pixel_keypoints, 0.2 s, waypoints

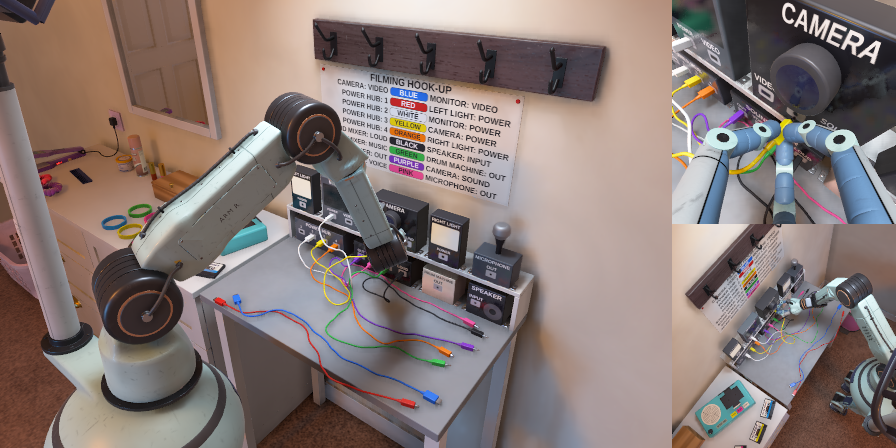R 132 48 1318, 11 -3 99, 92 38 -9, 7, tips 0 -12 146, 7 4 144, -12 8 146. Base. Camera 863, -4 -86 -51

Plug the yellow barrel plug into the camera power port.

R550527502547522501554526502t500504498i500500500m504494498 B500500500
